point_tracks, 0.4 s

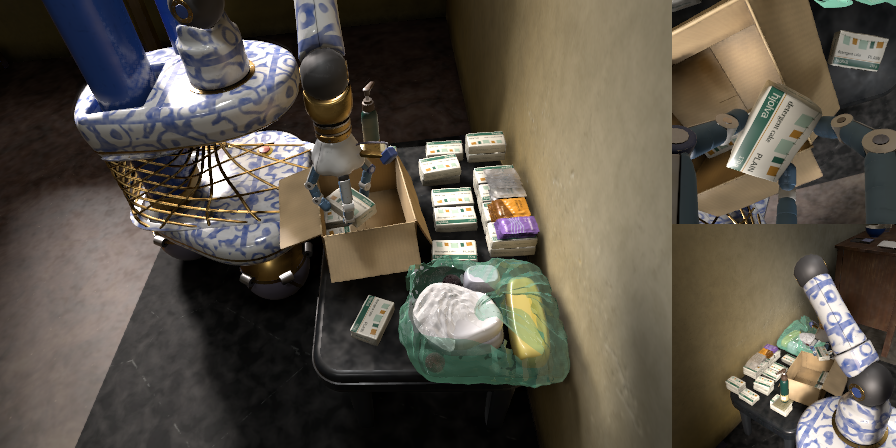R 17 -34 903, 14 75 65, -75 51 -43, 61, tips 0 -44 146, 29 21 145, -29 21 145. Base. Camera 777, -13 -69 -71
0: (335.5, 148.2, 0.825)
1: (360.9, 193.5, 0.920)
2: (327.7, 215.4, 0.885)
3: (0.000, -0.044, 0.146)
4: (0.029, 0.021, 0.145)
5: (-0.029, 0.021, 0.145)
base: (0.000, 0.000, 0.000)

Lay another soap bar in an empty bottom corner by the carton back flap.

0: (352.8, 130.7, 0.853)
1: (377.3, 182.5, 0.933)
2: (342.7, 190.1, 0.930)
3: (0.000, -0.030, 0.144)
4: (0.022, 0.012, 0.142)
5: (-0.021, 0.012, 0.143)
